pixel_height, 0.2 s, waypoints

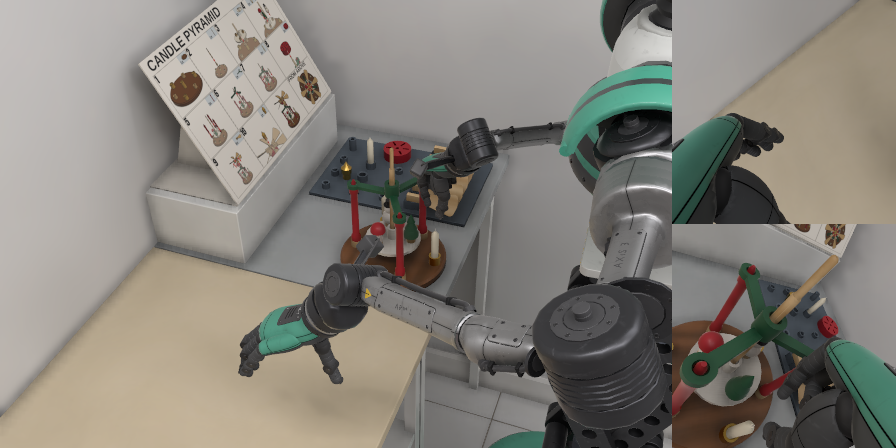R 130 927 1203, 0 100 1, -45 -1 89, 13, tips 15 27 124, 15 67 126, 6 43 69, -10 40 61, -21 39 56. L -102 848 753, 1 100 0, 94 -1 -35, 96, tips 15 12 123, 21 -106 124, 4 -106 125, -13 -107 122, -28 -104 102. Base. Camera 1075, -3 62 78, 100 6 0

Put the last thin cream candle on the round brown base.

R426180185499497500502t500499500i500502500m500500502r500500502l500500502 L295365227 B500500500
